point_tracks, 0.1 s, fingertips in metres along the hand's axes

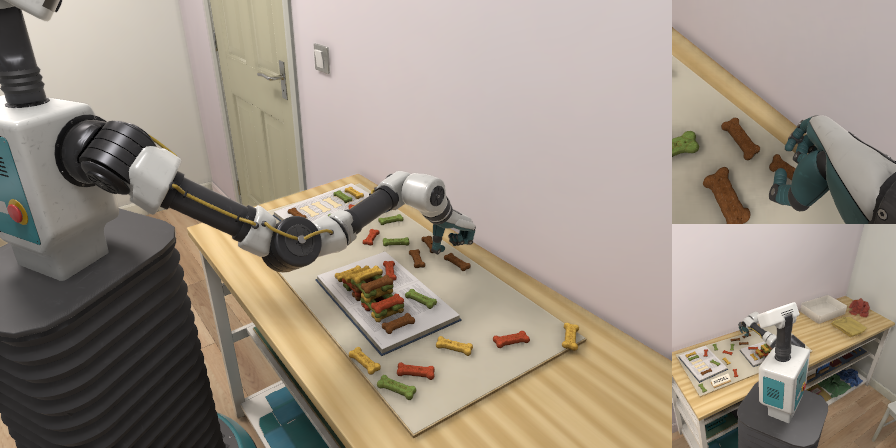R 273 62 1244, 4 86 51, 83 -32 47, 16, tips 17 25 107, 17 68 108, 7 44 74, -10 40 66, -21 39 60. Base. Camera 734, -5 -86 -51
0: (451.5, 205.2, 1.184)
1: (442.4, 251.3, 1.236)
2: (453.2, 246.3, 1.253)
3 thumb: (0.017, 0.025, 0.107)
4 index: (0.017, 0.068, 0.108)
5 middle: (0.007, 0.044, 0.074)
6 ring: (-0.010, 0.040, 0.066)
7 little: (-0.021, 0.039, 0.060)
base: (0.000, 0.000, 0.000)

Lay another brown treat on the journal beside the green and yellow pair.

0: (460.7, 210.8, 1.167)
1: (451.3, 257.4, 1.219)
2: (462.1, 252.2, 1.236)
5 middle: (0.007, 0.044, 0.073)
6 ring: (-0.010, 0.040, 0.065)
